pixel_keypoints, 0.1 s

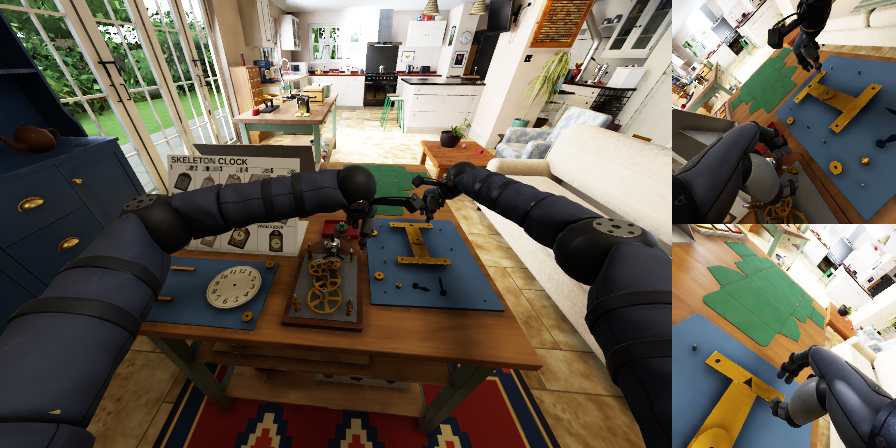R 310 -28 768, 0 80 60, 6 -60 80, 28, tips 15 27 124, 23 70 125, 6 70 125, -10 40 65, -21 40 59. L 73 38 570, 0 81 59, -27 57 -78, 33, tips 15 -23 124, 24 -71 125, 6 -71 125, -10 -41 66, -21 -39 60. Base. Camera 509, 0 -80 -60

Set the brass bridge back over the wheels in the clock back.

R598440501591494496587481506t499495501i500501501m500501501r500500501l500500500 L553458519546530513546508523t500501500i500500500m500501500r500500500l500500499
